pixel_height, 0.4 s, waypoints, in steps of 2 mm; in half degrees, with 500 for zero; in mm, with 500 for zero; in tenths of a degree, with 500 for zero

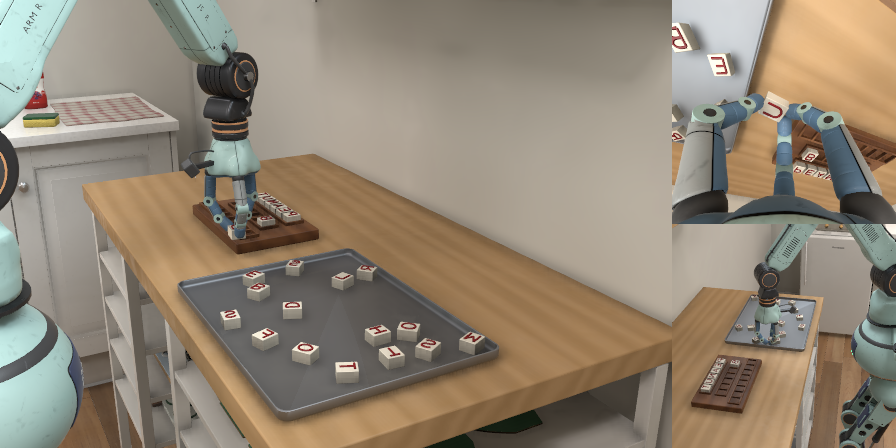R -176 419 1200, -1 100 -1, -36 0 93, 20, tips 0 -34 147, 8 6 147, -9 6 147. Base. Camera 1377, 0 33 94, 100 1 0

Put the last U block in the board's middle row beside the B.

R241211479501428500485t500507498i497496498m503494497 B500500500
